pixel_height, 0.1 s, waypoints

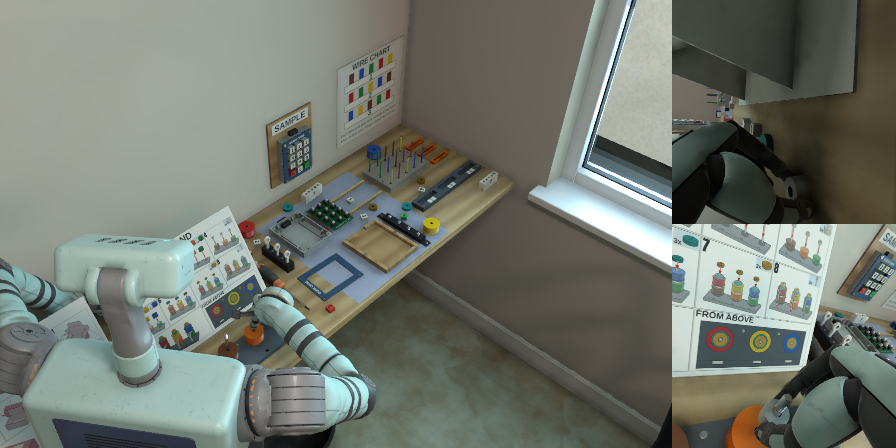R -206 1350 1132, -31 95 -1, -2 0 100, 9, tips 13 24 104, 13 54 105, 6 38 53. L -603 1428 1231, -19 85 49, -93 0 -36, 10, tips 13 -23 105, 13 -55 106, 5 -36 63. Base. Camera 1441, 0 67 74, 100 0 0

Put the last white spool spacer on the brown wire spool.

R253326068500500500491t501507498i501492498m500500500 L111310014500500500490t501489496i502512496m500500498 B500499500
